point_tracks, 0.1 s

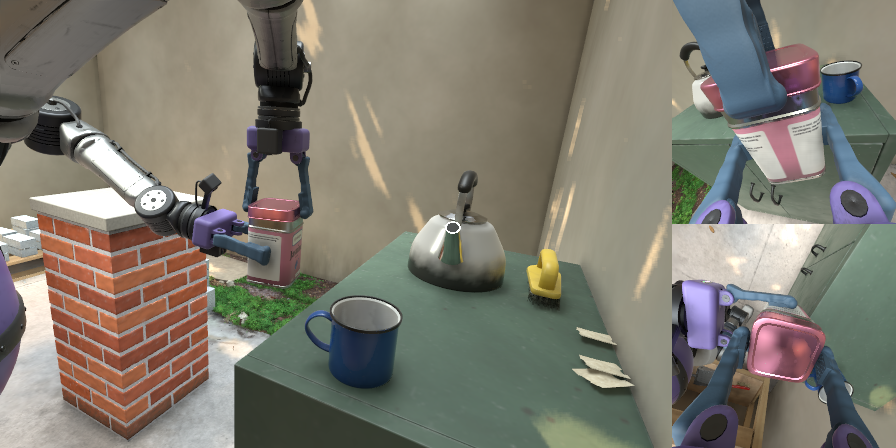R -93 -29 601, -6 96 28, 97 12 -20, 81. L -105 36 620, 95 28 -16, -23 24 -94, 75. Camera 299, 7 -96 -26
0: (277.8, 127.5, 0.567)
1: (247.7, 201.4, 0.611)
2: (306.8, 208.0, 0.590)
10: (206.5, 224.5, 0.639)
11: (259.1, 253.8, 0.575)
12: (281.7, 237.1, 0.664)

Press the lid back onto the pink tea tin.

0: (279.0, 131.0, 0.570)
1: (253.1, 204.5, 0.610)
2: (299.9, 210.8, 0.594)
10: (206.5, 224.4, 0.639)
11: (262.2, 251.5, 0.586)
12: (279.3, 238.7, 0.654)
